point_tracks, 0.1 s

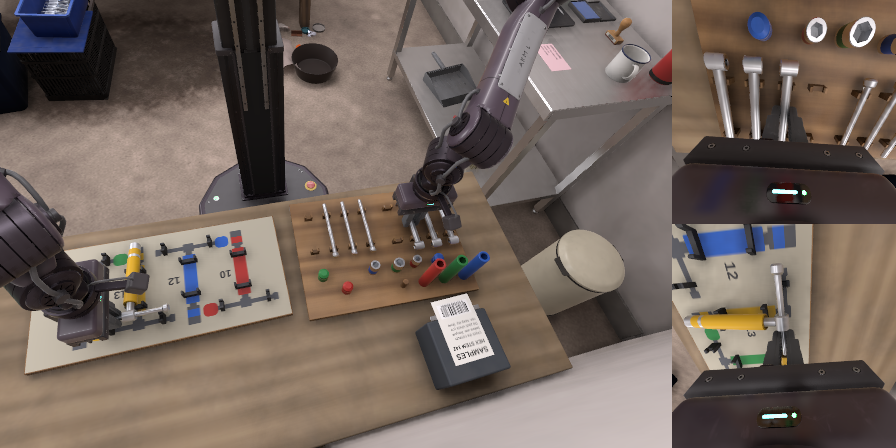R -373 158 622, -11 48 87, 26 86 -44, 7. L 164 -8 815, -10 47 88, -97 13 -19, 11. Base. Camera 1522, 11 -48 -87
0: (76.1, 295.9, 0.517)
1: (111.6, 310.1, 0.627)
2: (111.5, 325.6, 0.616)
10: (427.4, 188.8, 0.710)
11: (403.2, 220.1, 0.812)
12: (416.6, 218.2, 0.818)
base: (0.000, 0.000, 0.000)

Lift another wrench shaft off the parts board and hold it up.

0: (79.5, 300.9, 0.525)
1: (114.2, 316.1, 0.634)
2: (114.1, 327.7, 0.625)
10: (427.0, 189.2, 0.712)
11: (405.3, 219.9, 0.815)
12: (413.8, 218.7, 0.819)
